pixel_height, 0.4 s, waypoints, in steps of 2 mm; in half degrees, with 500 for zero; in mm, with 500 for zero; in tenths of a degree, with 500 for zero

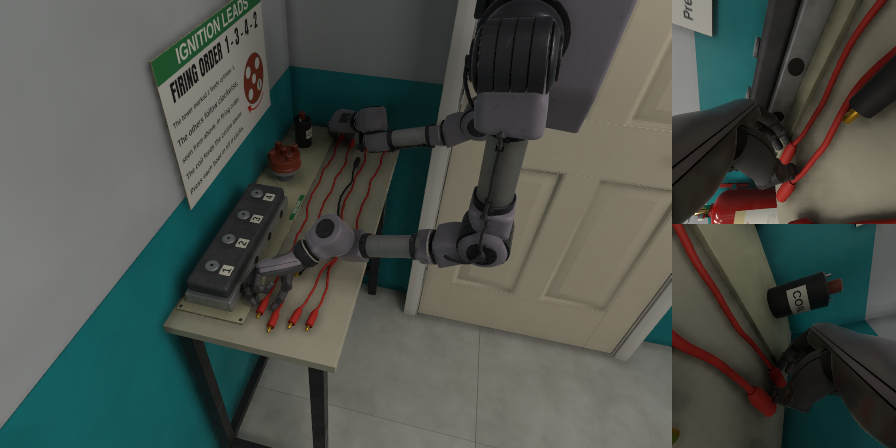R 24 829 1332, 7 79 61, -93 -17 32, 26, tips 15 25 124, 22 64 125, 5 68 125, -11 40 66, -27 38 60. L -153 831 642, -27 80 -53, 95 15 -26, 27, tips 13 -26 124, 22 -67 125, 5 -68 125, -11 -40 66, -27 -38 60. Base. Camera 1647, 0 68 74, 100 -1 0

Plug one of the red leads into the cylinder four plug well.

R341136407500500499486t500507500i499494501m500492500r500500500l500500500 L264302407500500500488t502495500i500507500m500508500r500500500l500500500 B500500500
